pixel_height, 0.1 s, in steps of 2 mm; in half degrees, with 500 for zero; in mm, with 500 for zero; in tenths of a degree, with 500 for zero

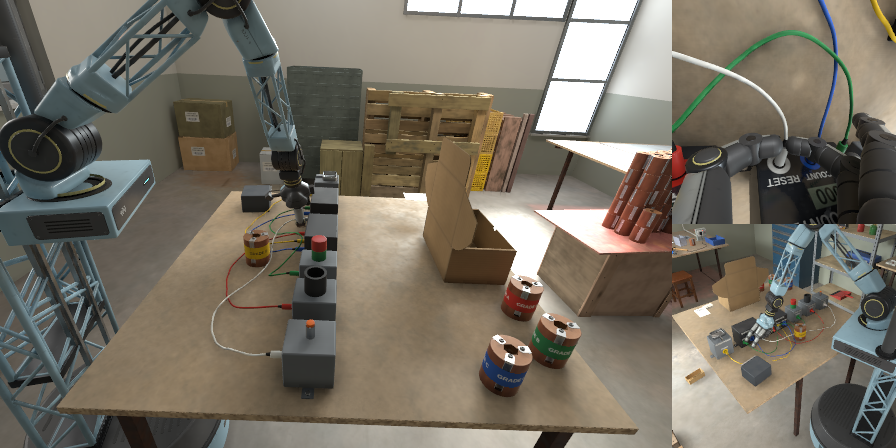R -106 544 1063, 12 94 31, -16 -29 94, 2, tips 0 -14 157, 30 97 176, 0 12 160, -30 99 175. Base. Camera 1360, 2 46 89, 100 -4 0

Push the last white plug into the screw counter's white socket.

R304219408500500500498t500519487i500500500m500469477r500500500 B500500500
